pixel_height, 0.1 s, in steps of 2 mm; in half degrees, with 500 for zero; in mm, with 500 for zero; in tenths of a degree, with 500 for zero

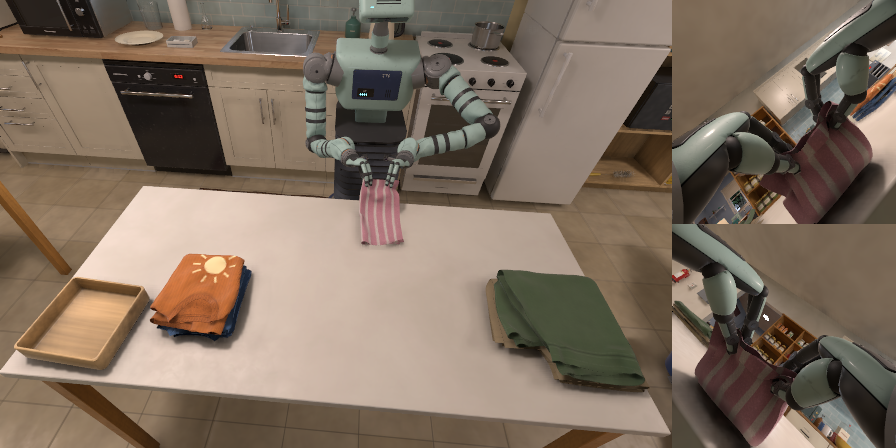R 125 712 932, 30 58 -76, 21 -81 -54, 0, tips 13 38 102, 18 47 105, 2 47 105. L 196 710 931, -34 58 -74, 24 82 52, 0, tips 13 -35 106, 19 -43 106, 3 -42 106. Base. Camera 1610, 2 70 72, 100 -2 0

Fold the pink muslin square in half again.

R368183455511500505500t504525485i498479490m502490494 L389183456511500495500t505461478i496526486m501514491
